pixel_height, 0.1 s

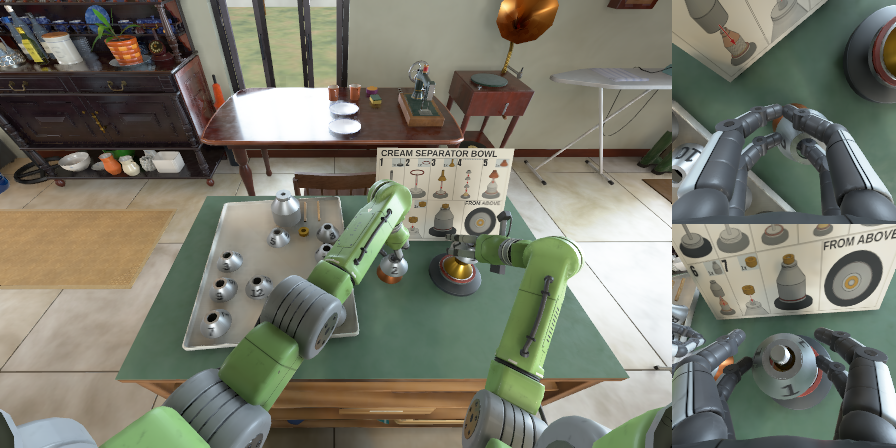R 356 578 480, -16 70 70, 98 17 5, 77, tips 18 -51 147, 18 42 146, -18 45 146, -18 -47 147. L 159 632 505, 18 96 21, 76 0 -64, 0, tips 18 4 146, 18 -9 146, -18 -9 145, -18 10 145. Base. Camera 710, 0 72 70, 100 0 0

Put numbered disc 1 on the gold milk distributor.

R466245127500500503499t500500500i500500500m500497500r500503500 L389250076t500504500i500498500m500497501r500502501 B500500500
